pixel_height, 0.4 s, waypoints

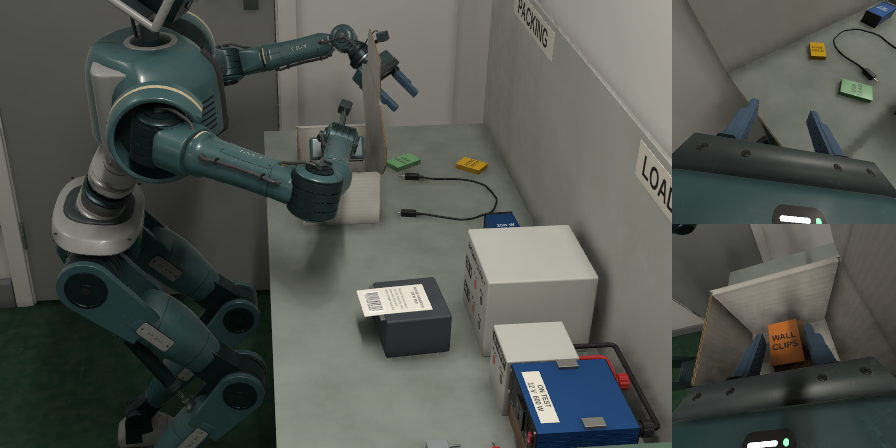R -9 943 1904, -7 57 82, 100 0 8, 53. L 158 933 2198, 68 55 -48, -65 16 -74, 68. Base. Camera 1013, 0 50 86, 100 0 0

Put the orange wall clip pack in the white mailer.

R333152080500500500503 L401097078500496500500 B500500500
